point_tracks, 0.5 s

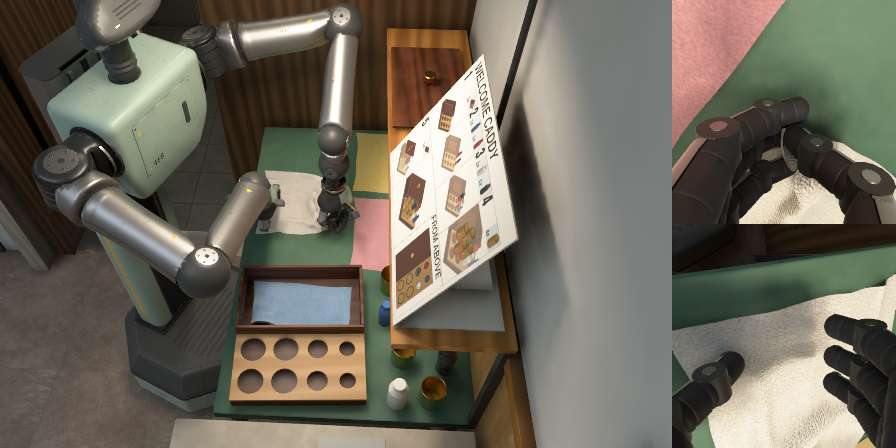R -188 -40 1600, 3 14 99, 5 -99 14, 55, tips 0 -37 145, 23 36 146, 0 36 147, -23 35 147. L -4 -2 1581, 0 62 78, -84 43 -34, 0, tips 0 8 145, 23 7 144, 0 -6 149, -23 4 144. Base. Camera 2065, 0 -62 -78
0: (260.8, 200.9, 1.481)
1: (266.5, 221.8, 1.595)
2: (268.4, 195.3, 1.605)
3: (0.000, -0.037, 0.145)
4: (0.023, 0.036, 0.146)
5: (0.000, 0.036, 0.147)
6: (-0.023, 0.035, 0.147)
10: (333.3, 193.4, 1.487)
11: (330.6, 223.9, 1.577)
12: (336.7, 220.7, 1.584)
13: (0.000, 0.008, 0.145)
14: (0.023, 0.007, 0.144)
15: (0.000, -0.006, 0.149)
16: (-0.023, 0.004, 0.144)
base: (0.000, 0.000, 0.000)

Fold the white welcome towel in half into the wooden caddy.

0: (260.3, 201.6, 1.483)
1: (265.7, 223.3, 1.597)
2: (267.8, 195.0, 1.607)
3: (0.000, -0.042, 0.145)
4: (0.023, 0.035, 0.146)
5: (0.000, 0.035, 0.146)
6: (-0.023, 0.036, 0.147)
10: (335.4, 195.6, 1.482)
11: (332.5, 226.1, 1.572)
12: (338.6, 222.9, 1.579)
13: (0.000, -0.005, 0.139)
15: (0.000, 0.007, 0.144)
16: (-0.023, 0.005, 0.143)
